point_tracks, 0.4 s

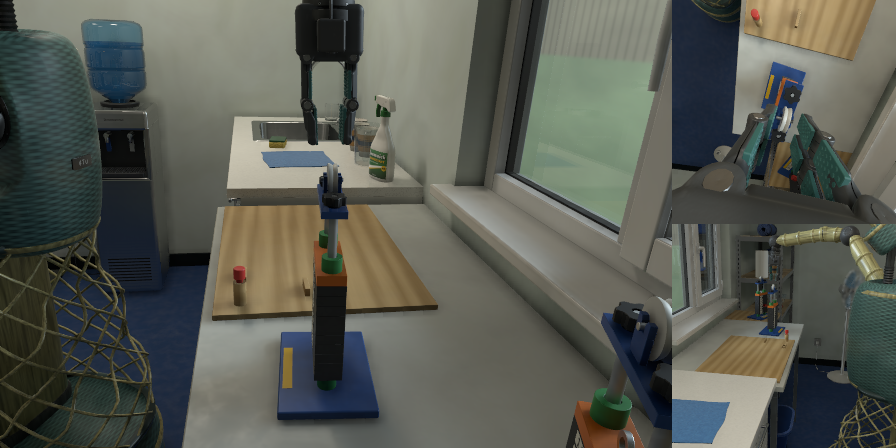R -9 -125 659, 0 94 33, 100 -3 8, 30. Base. Camera 494, 4 -94 -35
0: (327.6, 28.3, 0.619)
1: (308.5, 127.0, 0.657)
2: (346.8, 126.7, 0.661)
base: (0.000, 0.000, 0.000)

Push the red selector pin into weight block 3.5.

0: (295.9, 48.7, 0.689)
1: (273.8, 137.2, 0.717)
2: (318.3, 137.4, 0.725)
